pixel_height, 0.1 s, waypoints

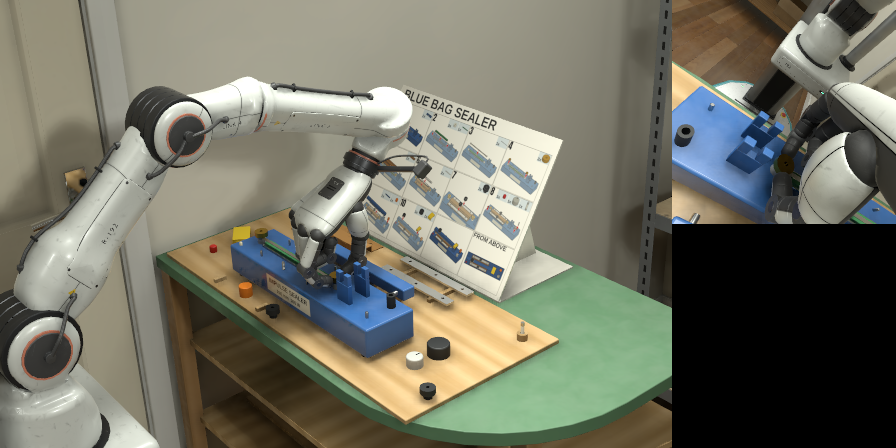R -50 883 1569, -2 100 -1, -80 -2 -60, 8, tips 23 46 154, 26 86 157, 9 63 99, -14 59 88, -30 57 79. Base. Camera 960, -2 44 90, 100 5 0

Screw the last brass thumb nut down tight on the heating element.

R334282077500500500492t502503499i500497499m500500500r500500499l500500500 B500500500
